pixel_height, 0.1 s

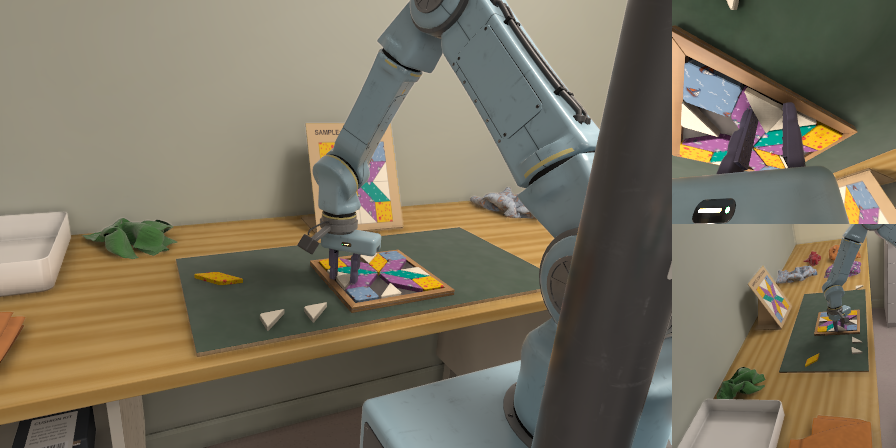R 15 368 806, 0 100 0, -93 0 38, 29. Base. Camera 405, 1 32 95, 100 -4 0

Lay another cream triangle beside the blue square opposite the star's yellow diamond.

R336272037500500500510 B500500500
